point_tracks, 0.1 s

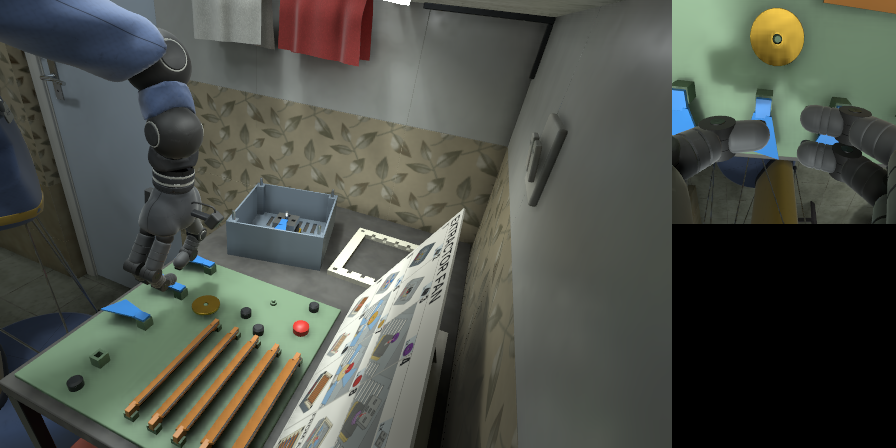R -295 88 666, -24 84 49, -31 42 -86, 21, tips 0 -22 158, 15 21 160, -15 21 160. Base. Camera 521, 11 -86 -50
0: (171.9, 215.2, 0.607)
1: (178.1, 266.0, 0.684)
2: (162.3, 278.2, 0.648)
3: (0.000, -0.022, 0.158)
4: (0.015, 0.021, 0.160)
5: (-0.015, 0.021, 0.160)
base: (0.000, 0.000, 0.000)

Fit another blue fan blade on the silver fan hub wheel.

0: (151.1, 232.8, 0.582)
1: (161.4, 282.8, 0.660)
2: (140.2, 294.7, 0.626)
3: (0.000, -0.023, 0.158)
4: (0.015, 0.022, 0.160)
